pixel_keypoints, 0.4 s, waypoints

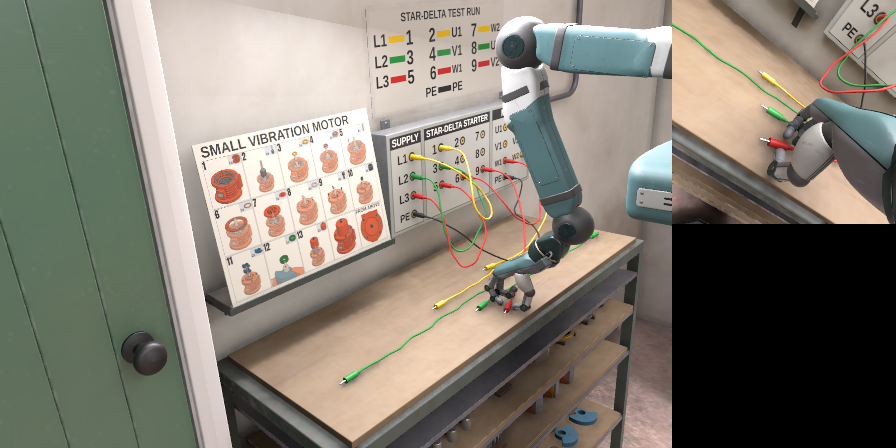R 372 184 1195, -1 97 25, -65 -19 73, 11, tips 17 29 106, 18 65 108, 6 44 74. Camera 1472, -9 -94 -33

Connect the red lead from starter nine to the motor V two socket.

R674548501674630503664625499t500505500i500495500m499500500
